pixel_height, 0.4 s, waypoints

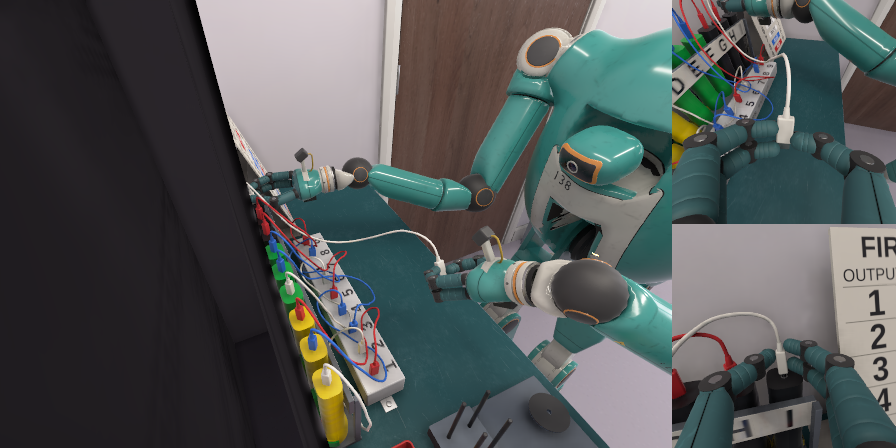R -197 430 620, -98 6 -21, -21 0 98, 9, tips 0 -17 145, 12 7 147, -12 10 147. L 164 462 403, -49 58 65, 82 6 57, 10, tips 0 15 129, 12 -13 130, -12 -11 130. Base. Camera 633, -3 65 76, 100 4 0

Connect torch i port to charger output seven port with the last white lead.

R254193202500500500491t500522490i500484492m500480491 L438272171500500500490t500491495i500509495m500506497 B500500500
